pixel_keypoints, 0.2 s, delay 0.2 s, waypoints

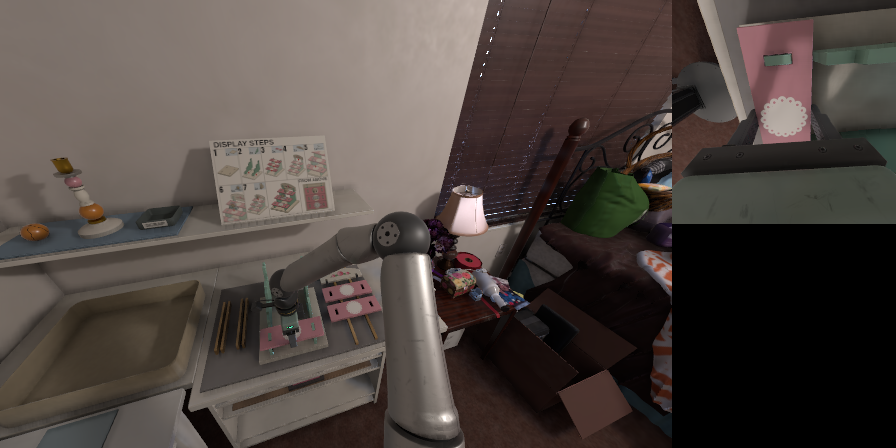R -144 354 733, 0 86 51, -27 -49 83, 69. Camera 742, 0 -86 -51

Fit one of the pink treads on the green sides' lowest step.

R452623503457683492454641510
